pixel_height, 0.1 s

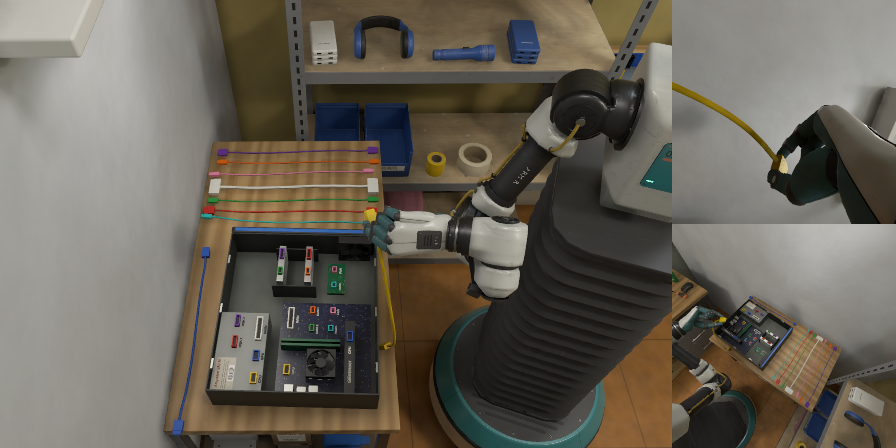R 68 806 596, -59 37 72, -81 -26 -53, 6, tips 16 32 124, 16 61 125, 7 45 63, -10 43 56, -22 42 50. Base. Camera 1215, 0 81 59, 100 0 0

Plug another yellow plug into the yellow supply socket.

R355243384506485485494t501523491i504477491m500500500r500500500l500500500 B500500500
